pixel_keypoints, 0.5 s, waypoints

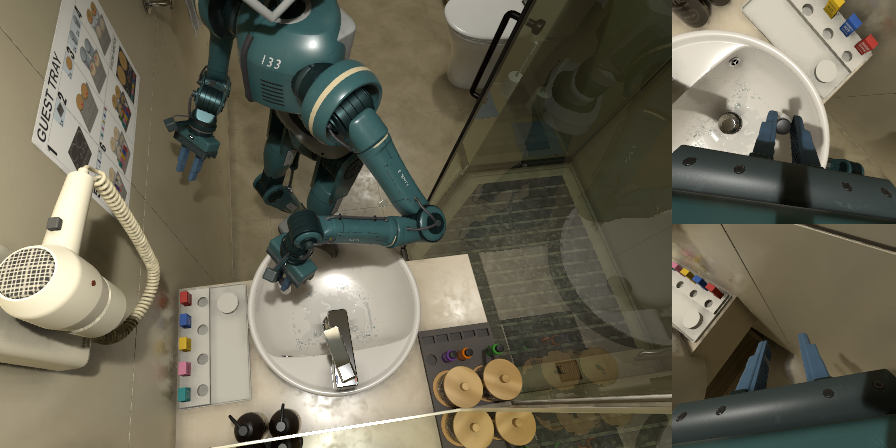R -401 -141 1076, -44 79 43, -79 -57 24, 35. L -127 135 941, -32 60 74, -65 -70 29, 18. Base. Camera 1912, 3 -42 -91

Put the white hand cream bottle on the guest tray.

R364362500358429500344412500 L542561487523603481534612487 B500500500
